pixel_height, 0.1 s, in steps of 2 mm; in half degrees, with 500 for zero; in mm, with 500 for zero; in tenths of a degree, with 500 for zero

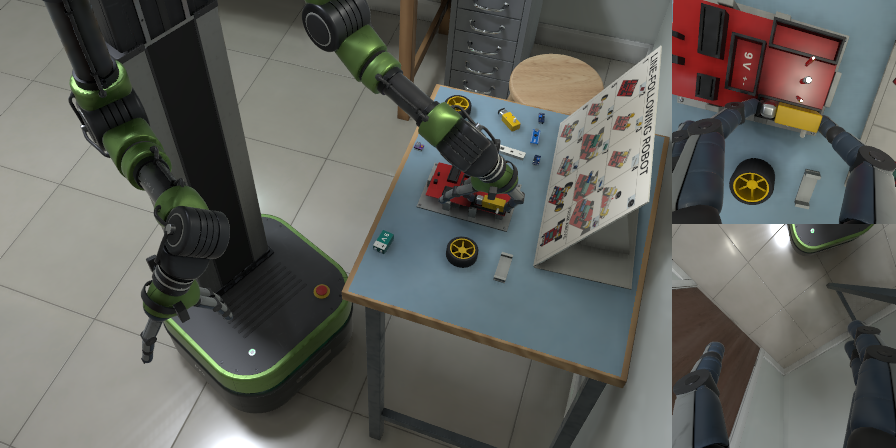R -304 1078 595, 0 100 0, 82 0 58, 126, tips 0 -75 146, 12 74 147, -12 74 147. L 260 1209 956, 3 97 23, 98 3 -22, 88, tips 0 42 145, 12 -34 151, -12 -93 135. Base. Camera 2059, -4 80 60, 100 5 0

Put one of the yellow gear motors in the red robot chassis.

R186331490t500500500i500500500m500500500 L487201427500500500485t500491499i500517497m500500500 B500500500
